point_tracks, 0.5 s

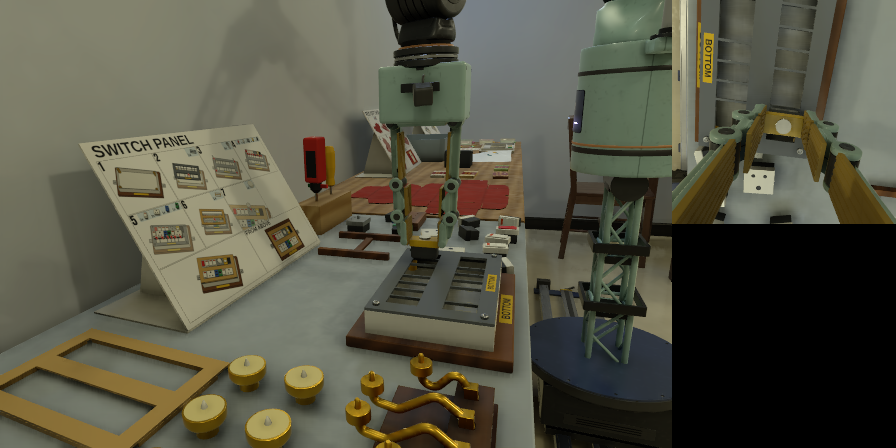R 138 7 691, 5 96 27, -93 -6 37, 43. Base. Camera 304, -5 -96 -26
0: (424.0, 150.1, 0.659)
1: (444.3, 229.0, 0.680)
2: (403.4, 226.5, 0.703)
base: (0.000, 0.000, 0.000)

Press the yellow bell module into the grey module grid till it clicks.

0: (423.8, 167.5, 0.667)
1: (441.1, 244.7, 0.689)
2: (406.0, 242.2, 0.709)
